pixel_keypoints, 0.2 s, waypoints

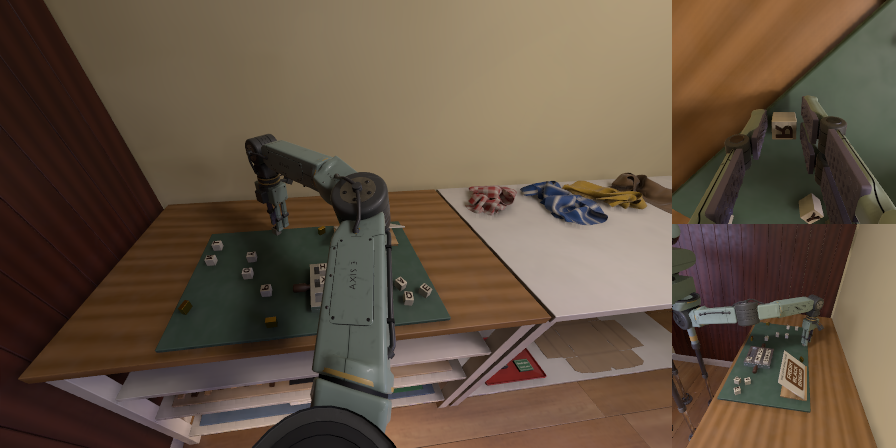R -195 -8 753, 0 78 62, 80 37 -47, 31. Base. Camera 513, 0 -79 -62

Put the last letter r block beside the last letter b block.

R436452507437494507447502507 B499500500
